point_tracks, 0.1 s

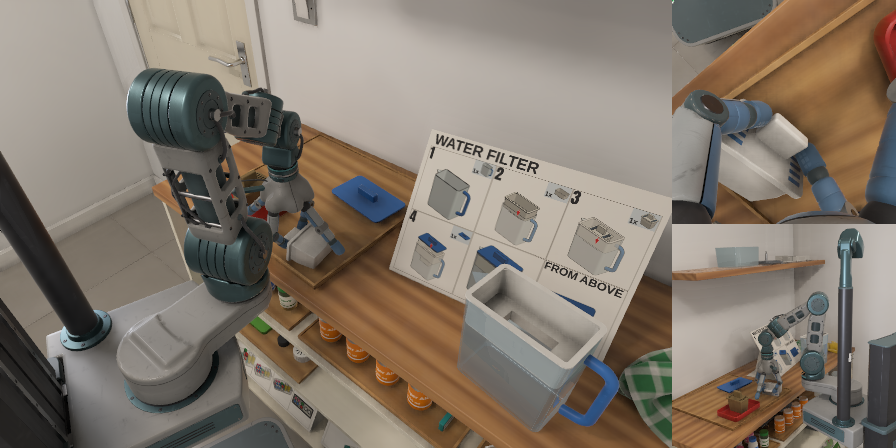R -94 22 1061, 5 76 65, 56 -56 61, 37, tips 0 -28 157, 123 0 139, 0 28 157, -124 0 139. Base. Camera 749, -5 -76 -65
0: (285.4, 189.0, 0.983)
1: (283.7, 240.7, 1.044)
2: (299.8, 225.7, 1.078)
3: (0.000, -0.028, 0.157)
4: (0.123, 0.000, 0.139)
5: (0.000, 0.028, 0.157)
6: (-0.124, 0.000, 0.139)
base: (0.000, 0.000, 0.000)

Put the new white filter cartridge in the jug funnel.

0: (284.9, 183.6, 0.974)
1: (285.6, 233.9, 1.039)
2: (297.4, 223.1, 1.064)
3: (0.000, -0.024, 0.156)
4: (0.117, 0.000, 0.145)
5: (0.000, 0.023, 0.155)
6: (-0.117, 0.000, 0.145)
